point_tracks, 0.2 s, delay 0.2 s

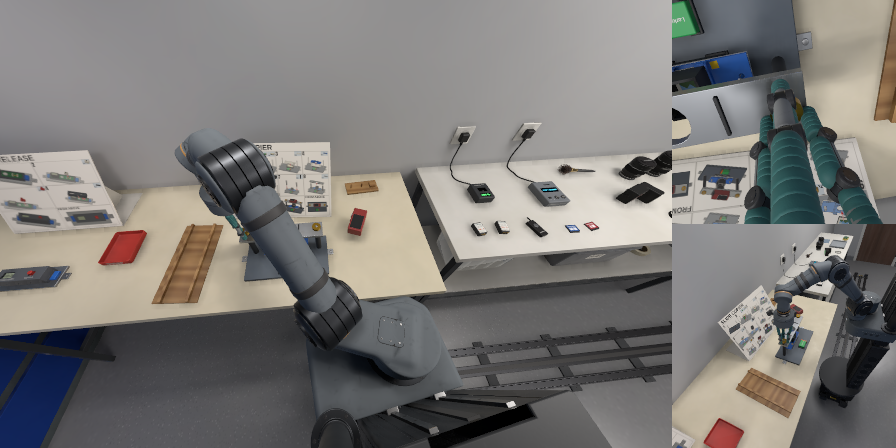R -301 23 737, 0 59 81, -79 50 -36, 27. Base. Head -13 54. Camera 760, 0 -59 -80
0: (229.6, 206.0, 0.640)
1: (250.2, 226.2, 0.746)
2: (236.7, 233.6, 0.728)
base: (0.000, 0.000, 0.000)
head: (-0.233, 0.935)

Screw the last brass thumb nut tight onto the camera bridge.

0: (229.2, 206.0, 0.640)
1: (251.5, 225.4, 0.747)
2: (234.7, 234.4, 0.726)
